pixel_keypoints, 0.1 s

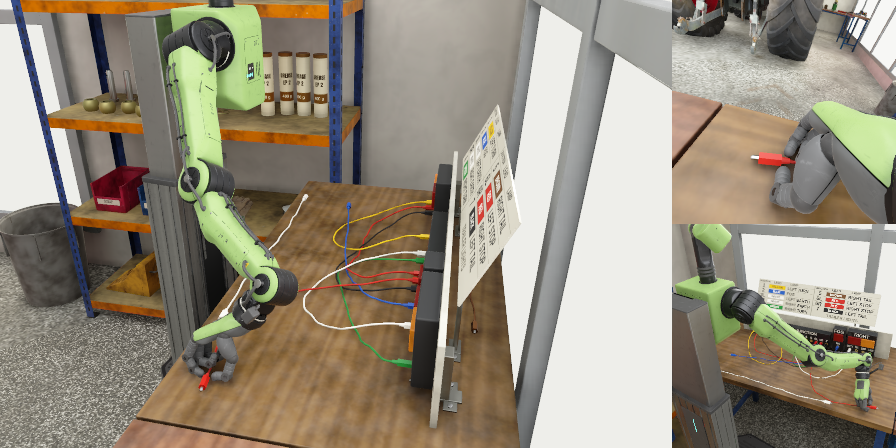R -237 290 1008, -12 99 9, -94 -14 30, 7, tips 17 32 106, 18 63 108, 7 44 74, -10 40 66. Base. Camera 697, 0 -90 -44

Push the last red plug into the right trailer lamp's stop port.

R379639502378735503368731501t501503498i501494497m500500497r500500498 B500500500
